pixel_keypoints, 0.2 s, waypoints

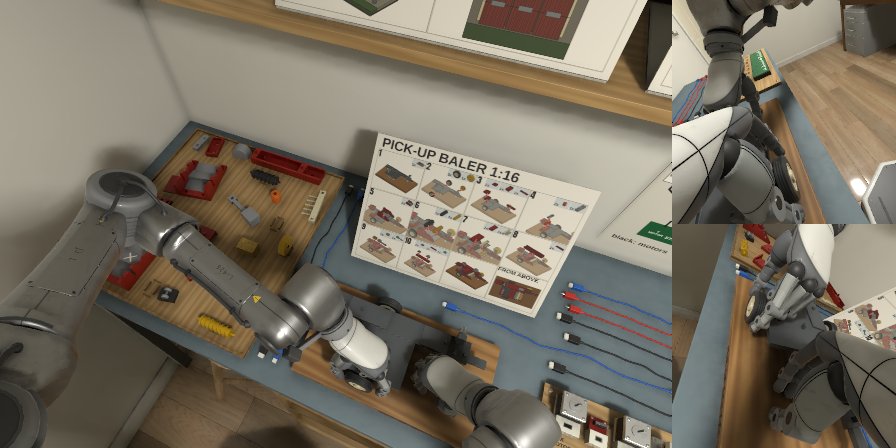R 180 320 760, 3 54 84, -58 -67 46, 18, tips 16 33 133, 24 66 134, 6 68 134, -11 71 131. L 43 296 752, -6 71 70, -94 -29 20, 41, tips 12 -11 134, 16 -91 136, 7 -47 80, -11 -43 71. Base. Camera 852, -2 -54 -84

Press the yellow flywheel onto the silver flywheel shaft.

R604736522596764524588748514t500510499i500499500m500500500r500500500 L529687501509726500537742501t500500500i500500500m500500500r500499499
